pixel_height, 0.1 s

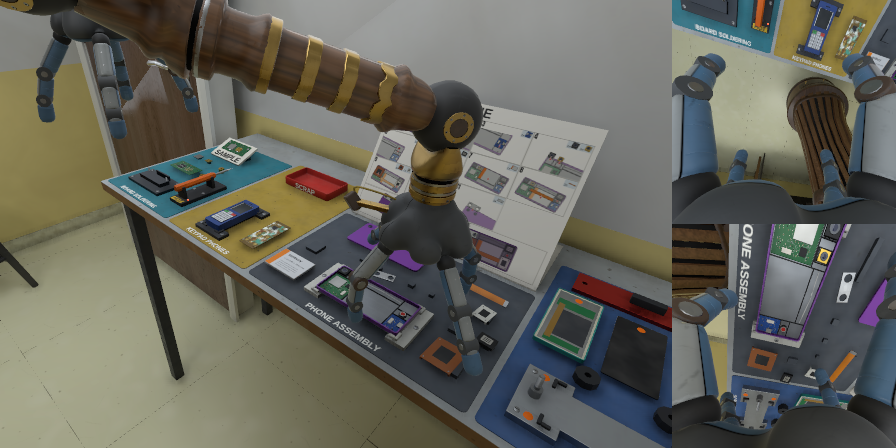R 132 417 461, 0 100 0, 94 0 35, 165, tips 0 -93 179, 146 0 157, 0 92 179, -146 0 158. L -353 200 675, 0 100 0, 93 0 36, 195, tips 0 110 179, 110 0 179, 0 -110 179, -110 0 179. Camera 469, 2 53 85, 100 -3 0

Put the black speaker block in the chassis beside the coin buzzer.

R416299052500499500485t500505500i500500500m500489500r500500500
